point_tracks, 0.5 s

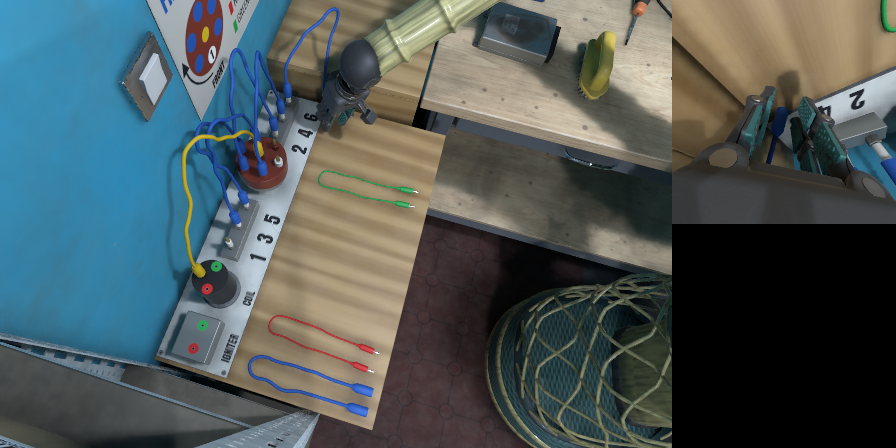R -9 -251 1078, -25 20 95, -87 39 -31, 32. Camera 953, 2 -36 -93
0: (345.0, 91.4, 0.964)
1: (340.6, 111.8, 1.086)
2: (321.3, 119.0, 1.070)

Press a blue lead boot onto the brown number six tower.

0: (343.4, 91.7, 0.972)
1: (339.1, 111.9, 1.093)
2: (319.9, 119.0, 1.077)
